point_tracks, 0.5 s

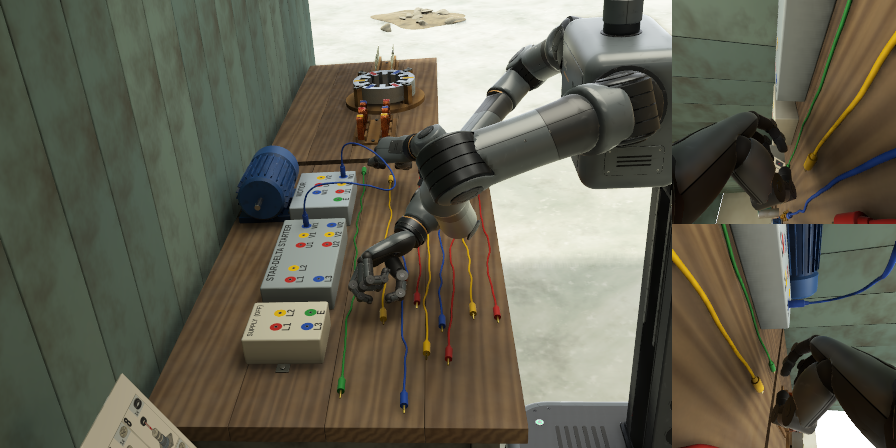R 140 -150 1896, 10 21 97, -97 -21 15, 10, tips 17 28 108, 26 65 109, 6 44 75, -13 41 67. L 80 145 1364, 1 93 -37, 99 5 14, 10, tips 17 -28 108, 26 -65 109, 6 -44 75, -13 -40 67. Base. Camera 814, -10 -88 -47
0: (388.1, 150.1, 1.779)
1: (395.5, 165.5, 1.893)
2: (383.9, 163.2, 1.898)
3: (0.017, 0.028, 0.108)
4: (0.026, 0.065, 0.109)
5: (0.006, 0.044, 0.075)
6: (-0.013, 0.041, 0.067)
10: (376.5, 240.5, 1.409)
11: (386.2, 301.9, 1.367)
12: (370.3, 301.3, 1.362)
13: (0.017, -0.028, 0.108)
14: (0.026, -0.065, 0.109)
15: (0.006, -0.044, 0.075)
16: (-0.013, -0.040, 0.067)
base: (0.000, 0.000, 0.000)

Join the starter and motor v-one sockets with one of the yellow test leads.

0: (388.8, 153.2, 1.781)
1: (395.8, 168.5, 1.896)
2: (384.4, 166.2, 1.900)
3: (0.017, 0.027, 0.108)
4: (0.025, 0.064, 0.109)
5: (0.006, 0.043, 0.075)
10: (377.0, 244.1, 1.412)
11: (387.6, 305.3, 1.369)
12: (371.6, 305.0, 1.365)
14: (0.025, -0.065, 0.109)
16: (-0.013, -0.041, 0.067)
